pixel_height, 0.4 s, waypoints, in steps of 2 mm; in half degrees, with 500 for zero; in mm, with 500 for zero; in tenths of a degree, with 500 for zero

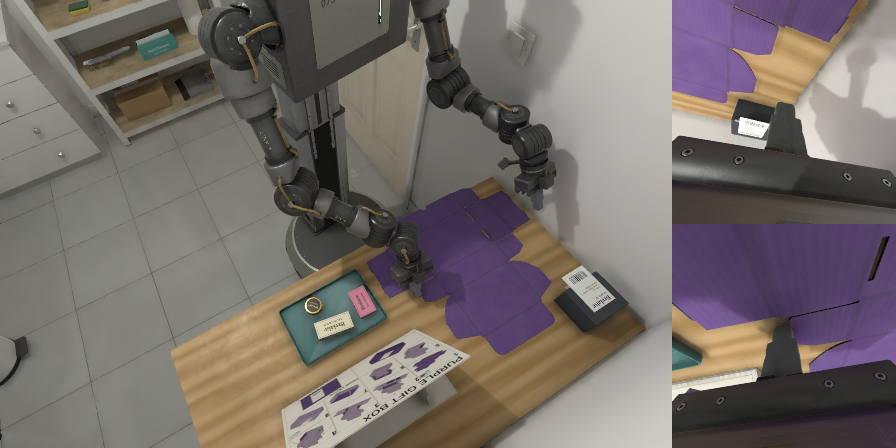R 169 1096 415, 20 91 -37, 88 0 47, 0. L 519 959 617, 30 87 -38, 80 -2 60, 0. Base. Camera 1851, -5 86 51, 100 6 0

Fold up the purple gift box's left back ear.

R418285386503490486524 L533214428504505499501 B500500500
